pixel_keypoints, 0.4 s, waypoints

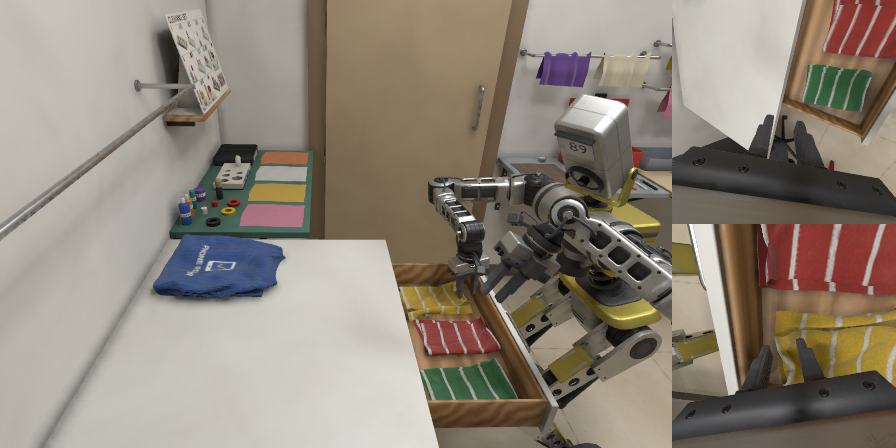R 396 204 1314, 7 88 48, -95 20 -23, 34. L 320 138 874, -51 76 39, 86 44 27, 29. Base. Camera 1526, 2 -88 -48

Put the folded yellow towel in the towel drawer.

R632564514635609513619614513 B500500500
